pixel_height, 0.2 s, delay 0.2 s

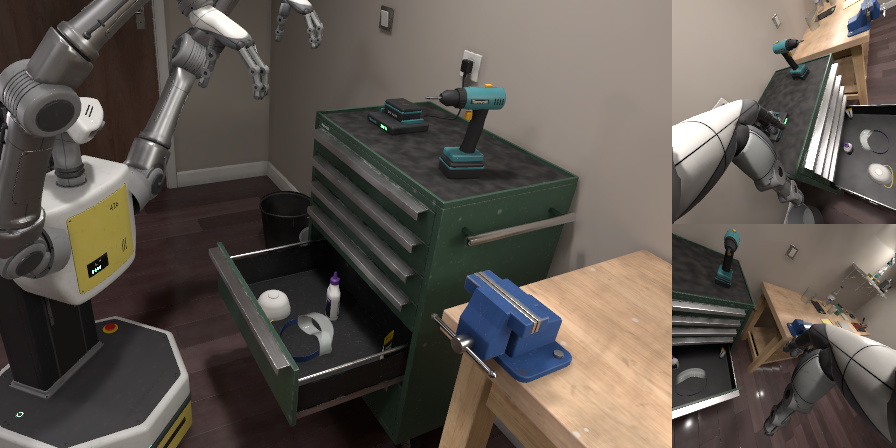R -178 307 1061, 0 100 0, 96 0 -30, 104, tips 9 -10 133, 25 112 135, 7 113 135, -11 113 131. L -91 327 1630, 0 100 1, -95 0 30, 98, tips 9 6 134, 25 -108 136, 6 -109 135, -11 -109 131. Camera 1163, 4 49 87, 100 -8 0

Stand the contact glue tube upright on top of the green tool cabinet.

R232084856500500500500 L292068760502504494469t503483500i500517500m500518500r500518500
